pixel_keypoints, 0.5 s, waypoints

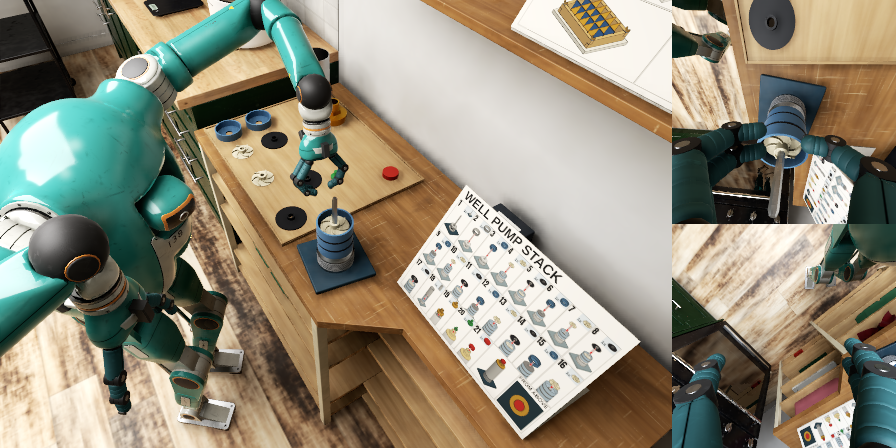R -273 181 635, 0 66 75, 10 -74 66, 126, tips 0 -75 146, 12 74 147, -12 74 147. L -33 -78 1052, 5 83 55, 88 -29 37, 33, tips 0 25 129, 12 -25 131, -12 -25 131. Base. Camera 1730, -1 -66 -75

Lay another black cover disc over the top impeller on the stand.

R277622500288765499327622500 L449335631463388638452403630t500500500i500500500m500500500 B500500500
